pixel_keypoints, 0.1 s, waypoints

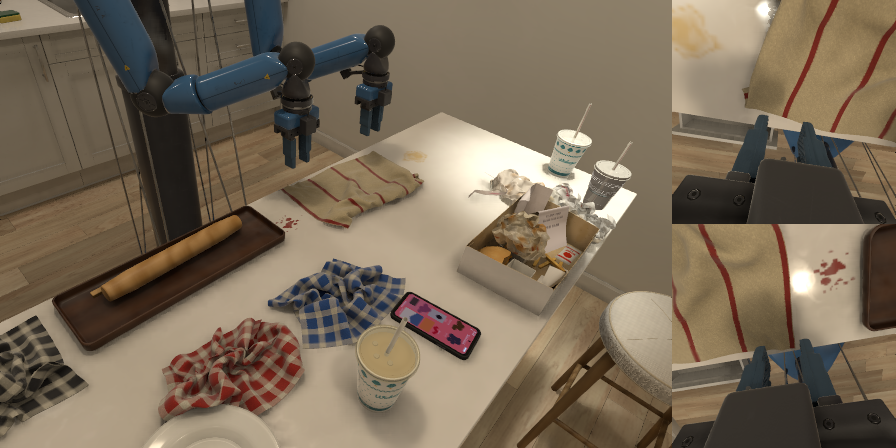R -91 -153 1020, -5 80 60, -69 41 -60, 34. L 93 -261 1183, -5 80 60, -68 41 -60, 34. Base. Camera 1560, 9 -77 -63

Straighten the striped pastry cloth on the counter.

R456341535466405534447417531 L536305524524373520538363524 B500500500
